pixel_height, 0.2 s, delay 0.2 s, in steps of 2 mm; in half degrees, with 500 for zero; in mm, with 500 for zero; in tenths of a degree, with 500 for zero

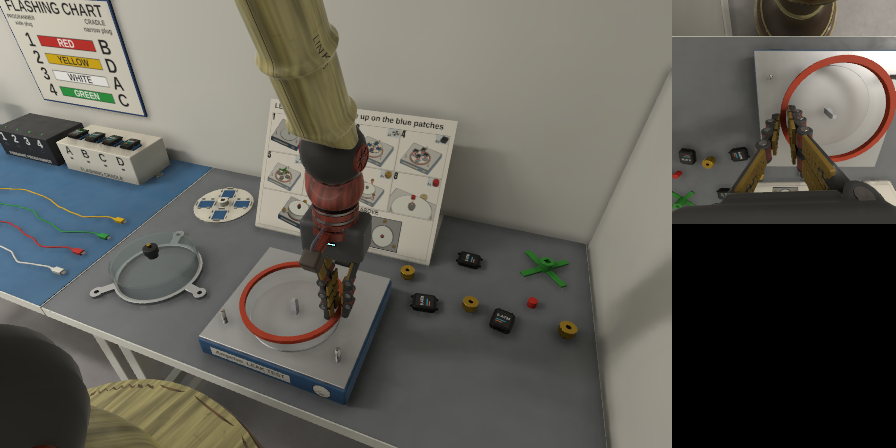R -8 514 448, 0 100 -1, -94 0 34, 11. Base. Camera 1393, -2 61 79, 100 3 0

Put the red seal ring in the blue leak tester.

R337309431501500501489 B500500500
